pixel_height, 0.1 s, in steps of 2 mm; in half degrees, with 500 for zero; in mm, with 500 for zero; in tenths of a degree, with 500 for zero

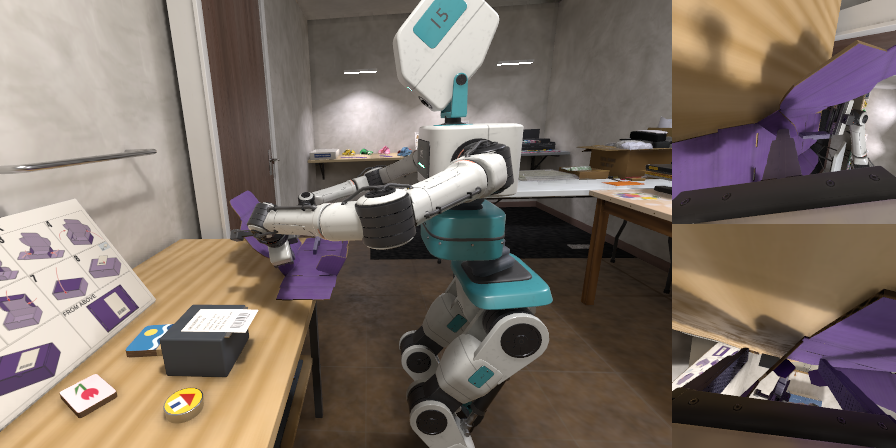R -153 381 1094, -11 39 -91, 99 10 -8, 128. L -144 349 934, 6 62 78, -21 -76 61, 0. Base. Camera 1206, -1 27 96, 100 4 0

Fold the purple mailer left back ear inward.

R294251406504500504501 L289256428500500500501 B500500500
